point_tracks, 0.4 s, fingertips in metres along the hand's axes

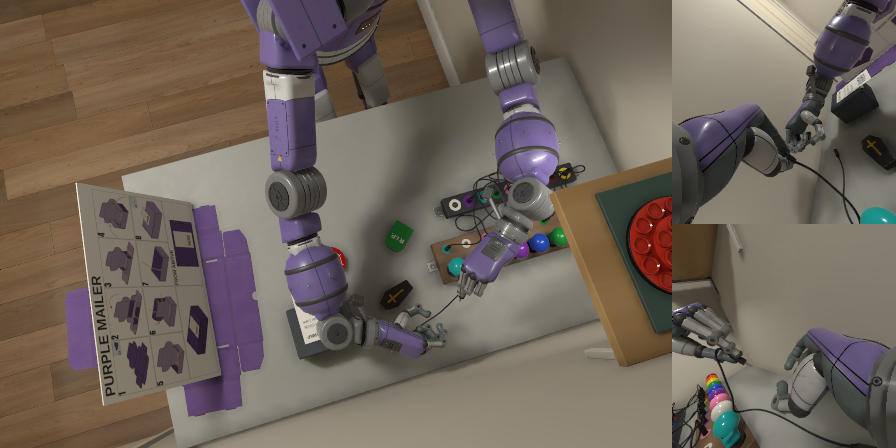R 212 200 1042, 76 -36 55, 63 63 -45, 10, tips 18 29 106, 18 65 108, 7 44 74, -10 40 66. L 261 133 996, -14 73 67, 66 -43 61, 0, tips 13 -36 124, 16 -55 126, 6 -45 63, -10 -43 56. Base. Camera 1181, 1 -23 -97
0: (396.4, 345.8, 0.977)
1: (430.3, 312.4, 1.049)
2: (440.7, 322.7, 1.035)
3 thumb: (0.018, 0.029, 0.106)
4 index: (0.018, 0.065, 0.108)
5 middle: (0.007, 0.044, 0.074)
6 ring: (-0.010, 0.040, 0.066)
10: (484.2, 247.4, 0.916)
11: (466.6, 286.5, 1.002)
12: (461.6, 291.6, 0.990)
13 thumb: (0.013, -0.036, 0.124)
14 index: (0.016, -0.055, 0.126)
15 middle: (0.006, -0.045, 0.063)
16 ring: (-0.010, -0.043, 0.056)
base: (0.000, 0.000, 0.000)

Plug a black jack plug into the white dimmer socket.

0: (389.2, 352.9, 0.969)
1: (407.6, 329.5, 1.076)
2: (417.9, 339.8, 1.065)
10: (484.3, 247.2, 0.914)
11: (468.6, 285.6, 1.002)
12: (463.6, 291.0, 0.990)
13 thumb: (0.017, -0.054, 0.118)
14 index: (0.019, -0.038, 0.119)
16 ring: (-0.010, -0.042, 0.056)
base: (0.000, 0.000, -0.001)
